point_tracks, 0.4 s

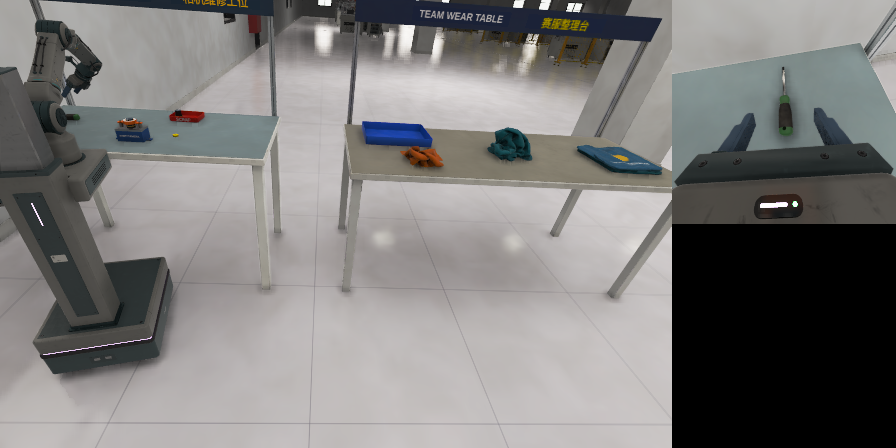R -1368 -677 1747, -76 52 39, 5 -54 84, 80. Base. Camera 1476, 6 -83 -55
0: (80.5, 75.7, 1.700)
1: (62.6, 94.0, 1.705)
2: (76.4, 89.8, 1.789)
base: (0.000, 0.000, 0.000)

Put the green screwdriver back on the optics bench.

done
